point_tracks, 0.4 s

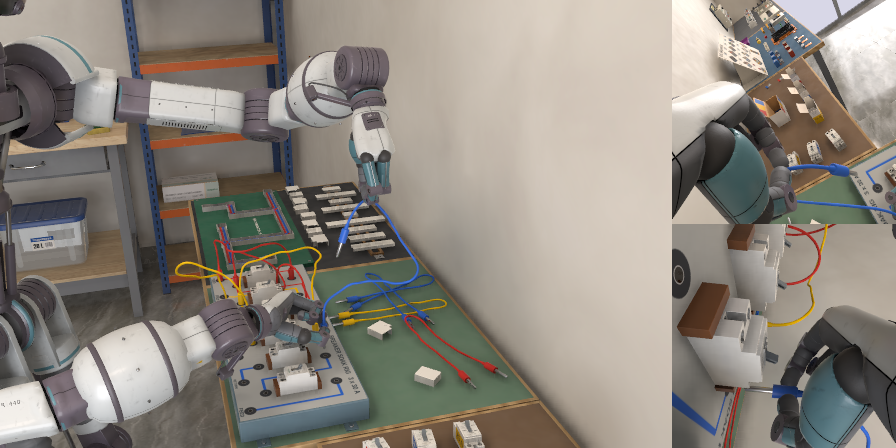R -11 205 1427, 91 31 29, -7 -55 83, 0, tips 23 44 132, 28 70 134, 9 55 80. L 63 -40 1307, 4 94 35, -24 -33 91, 0, tips 25 -48 134, 28 -65 135, 9 -56 78. Base. Camera 843, -4 -92 -38
0: (272.8, 310.2, 1.393)
1: (329.7, 330.4, 1.419)
2: (329.0, 323.6, 1.436)
3: (0.023, 0.044, 0.132)
4: (0.028, 0.070, 0.134)
5: (0.009, 0.055, 0.080)
10: (368.1, 136.1, 1.265)
11: (368.1, 199.3, 1.316)
12: (371.3, 202.7, 1.298)
13: (0.025, -0.048, 0.134)
14: (0.028, -0.065, 0.135)
15: (0.009, -0.056, 0.078)
base: (0.000, 0.000, 0.000)

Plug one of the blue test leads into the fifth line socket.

0: (272.5, 311.1, 1.394)
1: (329.2, 331.6, 1.420)
2: (328.6, 324.6, 1.437)
3: (0.027, 0.064, 0.121)
4: (0.031, 0.051, 0.122)
5: (0.009, 0.055, 0.079)
10: (367.7, 136.2, 1.265)
11: (367.8, 199.4, 1.316)
12: (370.9, 202.8, 1.298)
13: (0.028, -0.071, 0.119)
14: (0.033, -0.044, 0.121)
